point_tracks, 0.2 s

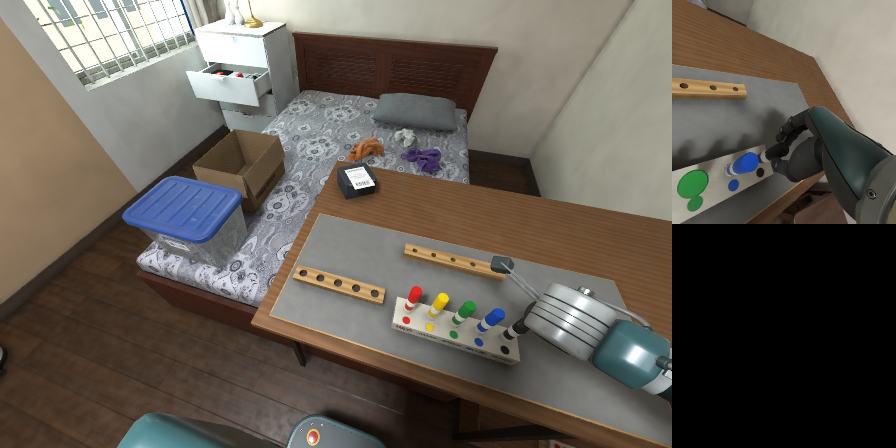R 390 199 513, 4 64 76, 88 -38 28, 23, tips 14 26 124, 24 64 125, 6 65 124, -10 42 56, -22 42 51. Base. Camera 1446, 0 -66 -75
0: (567.1, 296.4, 0.422)
1: (520.6, 326.8, 0.507)
2: (535.1, 316.4, 0.519)
3: (0.014, 0.026, 0.124)
4: (0.024, 0.064, 0.125)
5: (0.006, 0.065, 0.124)
6: (-0.010, 0.042, 0.056)
7: (-0.022, 0.042, 0.051)
base: (0.000, 0.000, 0.000)

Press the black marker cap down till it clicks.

0: (573.9, 291.3, 0.409)
1: (523.5, 324.4, 0.494)
2: (541.1, 311.8, 0.508)
3: (0.015, 0.023, 0.124)
4: (0.024, 0.070, 0.125)
5: (0.006, 0.070, 0.125)
6: (-0.010, 0.042, 0.060)
7: (-0.022, 0.041, 0.055)
